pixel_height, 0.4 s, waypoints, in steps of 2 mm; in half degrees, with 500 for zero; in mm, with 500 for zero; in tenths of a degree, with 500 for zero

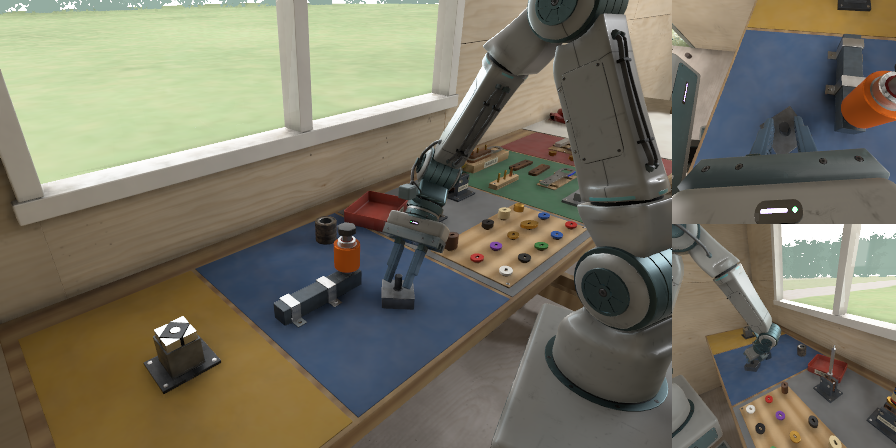R 108 481 695, -38 75 -54, -82 0 58, 28. Base. Camera 1381, -1 46 89, 100 2 0

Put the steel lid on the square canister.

R398275453500500500472 B500500500
